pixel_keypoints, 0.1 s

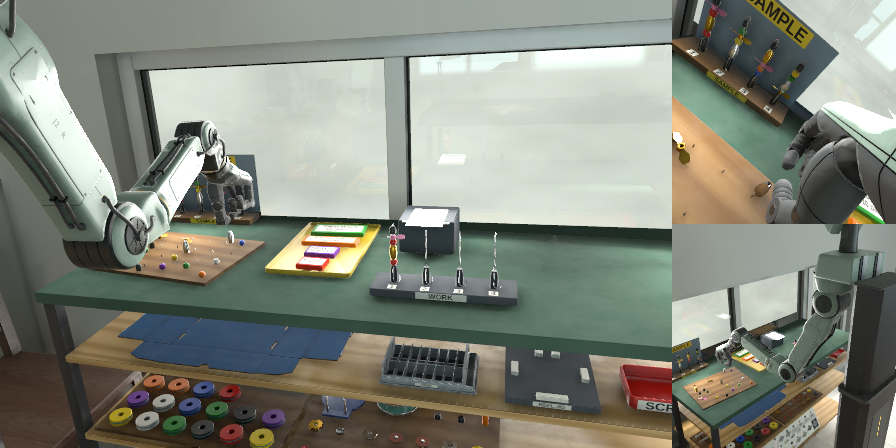R -246 -5 1322, 7 93 37, 28 -37 88, 5, tips 22 39 129, 24 74 131, 8 52 89, -14 48 80. Base. Camera 466, -6 -94 -32

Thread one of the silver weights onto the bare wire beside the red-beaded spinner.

R388428502392503500399496505t500500500i500500500m500500500r500500500 B500500500
